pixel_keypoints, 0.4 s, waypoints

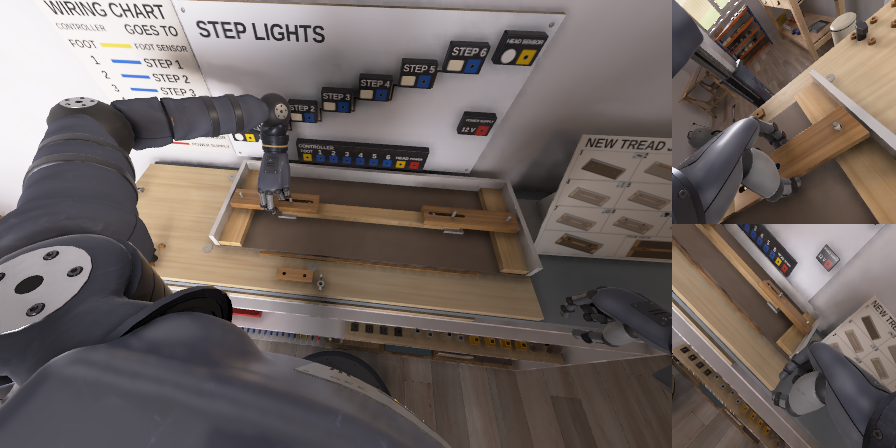R 434 181 452, 0 56 83, -12 -82 55, 8, tips 15 30 125, 15 63 126, 6 43 74, -10 40 66, -21 39 59. L -165 -66 671, 0 50 87, 11 -86 50, 47, tips 15 -15 125, 23 -77 125, 7 -77 125, -10 -43 56, -22 -42 51. Base. Head 26 56. Camera 1468, 0 -56 -83

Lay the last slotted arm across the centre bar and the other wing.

R802618500741661496729632503t500500500i500500500m500500500r500500500l500500500 L428418505442447507436480501t500504500i500496500m500496500r500501500l500500500 B500500500 E499500
